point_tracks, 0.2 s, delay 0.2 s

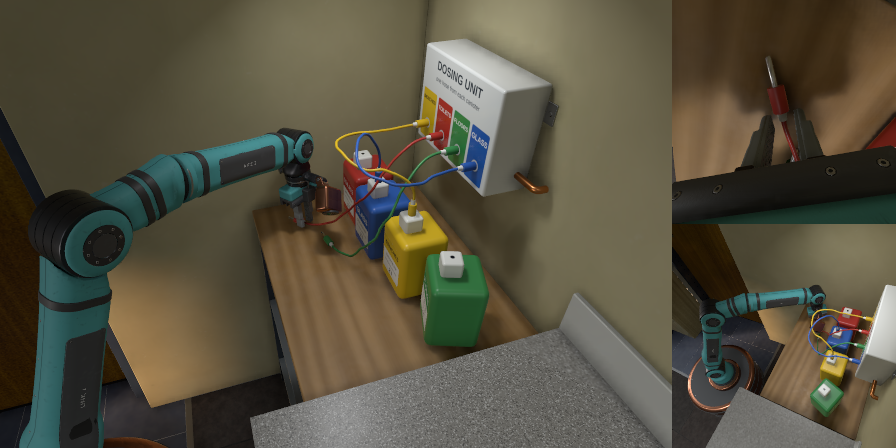R -87 -12 1261, 9 82 56, 65 -48 59, 25. Camera 1630, -2 -79 -61
0: (297.9, 181.0, 1.194)
1: (298.3, 222.4, 1.248)
2: (309.3, 214.9, 1.274)

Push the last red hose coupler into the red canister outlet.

0: (297.8, 181.3, 1.195)
1: (298.4, 222.7, 1.249)
2: (309.4, 215.2, 1.275)
